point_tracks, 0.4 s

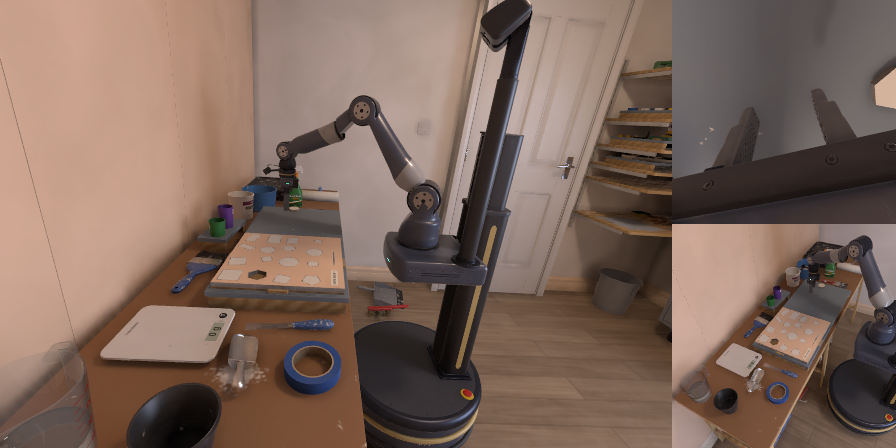R -206 -77 1277, -7 94 33, -13 -34 93, 54. Base. Camera 484, 7 -94 -34
0: (286.0, 175.8, 1.237)
1: (285.2, 207.0, 1.243)
2: (285.5, 201.9, 1.312)
base: (0.000, 0.000, 0.000)

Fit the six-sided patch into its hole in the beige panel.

0: (292.3, 172.4, 1.332)
1: (291.7, 201.5, 1.339)
2: (291.5, 196.9, 1.407)
